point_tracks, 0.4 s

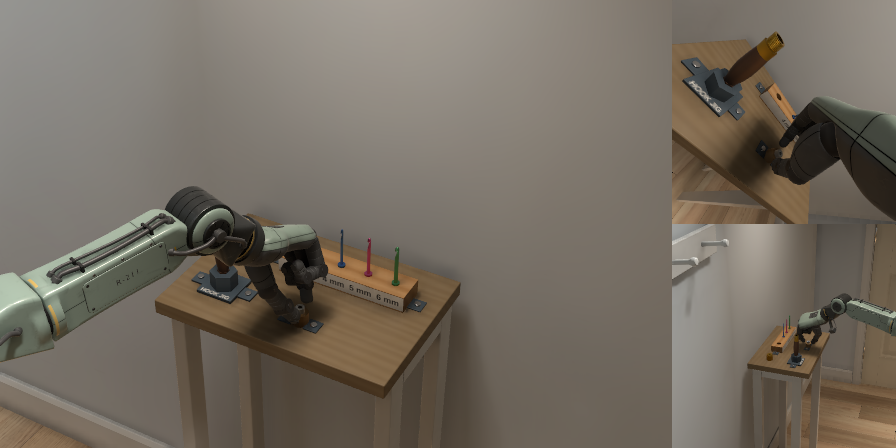R -53 111 1594, 34 81 48, 45 -58 68, 12, tips 18 34 148, 21 77 150, 9 54 79, -14 50 72. Camera 1044, 1 -82 -58
0: (266.5, 232.7, 1.537)
1: (292.5, 307.8, 1.583)
2: (302.9, 293.7, 1.605)
3: (0.018, 0.034, 0.148)
4: (0.021, 0.077, 0.150)
5: (0.009, 0.054, 0.079)
6: (-0.014, 0.050, 0.072)

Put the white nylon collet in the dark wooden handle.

0: (266.7, 232.6, 1.537)
1: (292.4, 308.2, 1.583)
2: (303.6, 293.1, 1.605)
3: (0.019, 0.033, 0.148)
4: (0.020, 0.080, 0.150)
5: (0.008, 0.052, 0.086)
6: (-0.014, 0.049, 0.079)
